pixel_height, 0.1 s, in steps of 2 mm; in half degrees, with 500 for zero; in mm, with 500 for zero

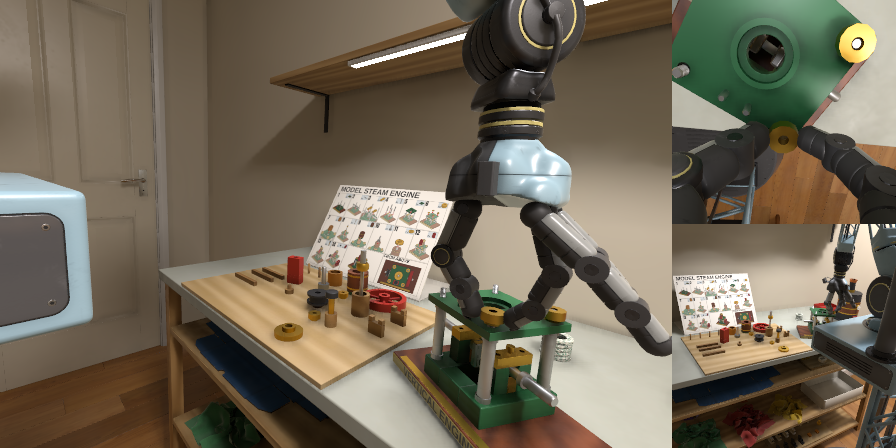R 181 132 344, 2 100 -2, 74 -3 -67, 20, tips 0 -23 176, 30 119 162, 0 20 178, -30 126 155. Camera 1096, 1 15 99, 100 -5 0

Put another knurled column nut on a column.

R493302483500499500485t500500499i500505496m500493498r500500500
